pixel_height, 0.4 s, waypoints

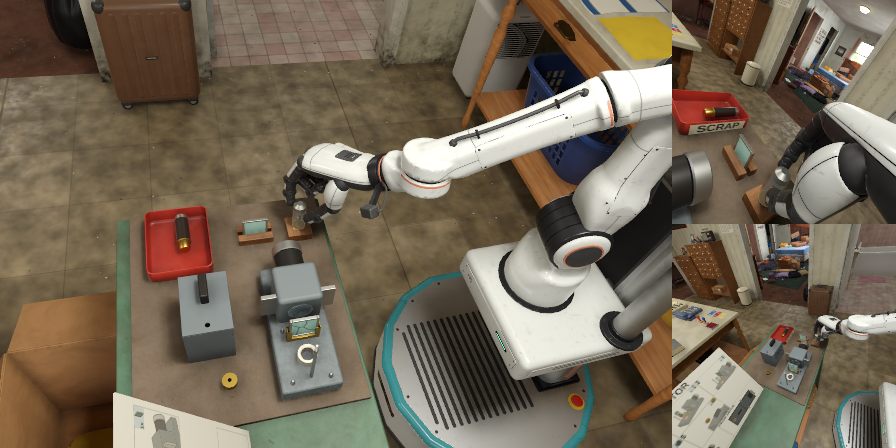R 21 805 667, -32 95 1, -75 -26 61, 13, tips 22 43 177, 22 93 178, 9 61 105, -14 57 94, -31 56 84. Base. Camera 893, 9 78 62, 99 -11 0

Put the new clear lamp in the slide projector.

R301207086500500500487t500505499i500495499m500501499r500500499l501500499 B500500500
